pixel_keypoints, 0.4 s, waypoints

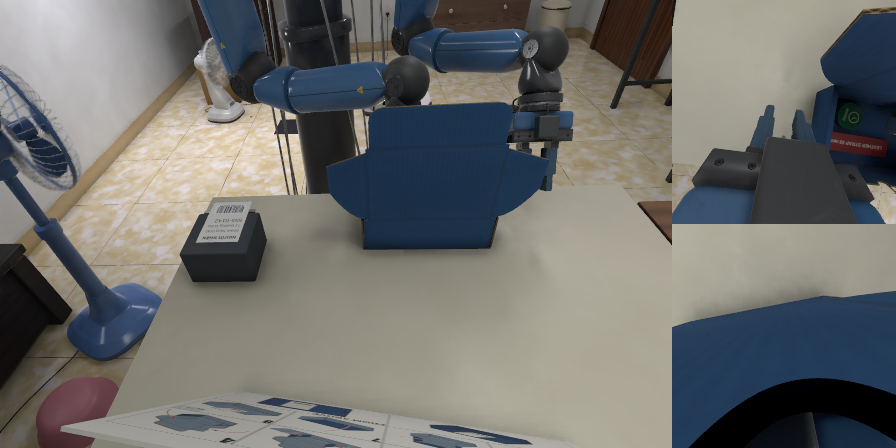R 121 -32 720, 6 85 52, -99 1 10, 58. L 353 -71 690, 2 98 18, -99 1 10, 28. Base. Camera 1323, -8 -75 -65

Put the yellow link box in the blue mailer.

R564414547587500541539501543 L700335500 B500500500
